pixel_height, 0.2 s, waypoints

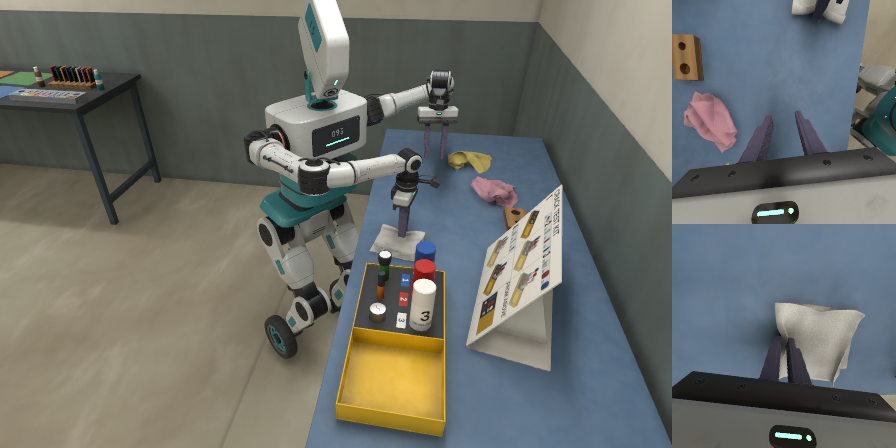R 207 872 1215, 0 100 0, -38 0 -92, 11. L 336 720 1464, 0 99 -14, -100 0 1, 42. Base. Camera 888, -1 57 82, 100 1 0

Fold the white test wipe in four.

R402229025500500500495 L433154168 B500500500
